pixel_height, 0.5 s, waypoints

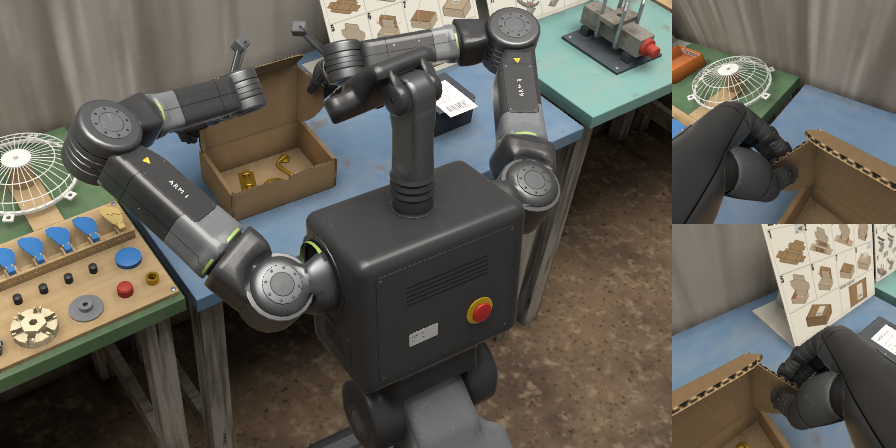R -11 1034 1463, -46 86 23, 43 -1 90, 0, tips 15 42 122, 20 55 124, 3 53 125, -12 53 121, -27 54 109. L -224 1035 1343, 4 86 51, 100 1 -10, 0, tips 15 -41 124, 20 -54 126, 4 -53 125, -12 -52 121, -28 -50 109. Base. Camera 1211, 2 69 72, 100 -3 0

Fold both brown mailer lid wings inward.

R310093177497496499502t500498500i500502500m500502500r500504501l500503500 L211122178498504498502t500503500i500499500m500498500r500496501l500497500 B500500500
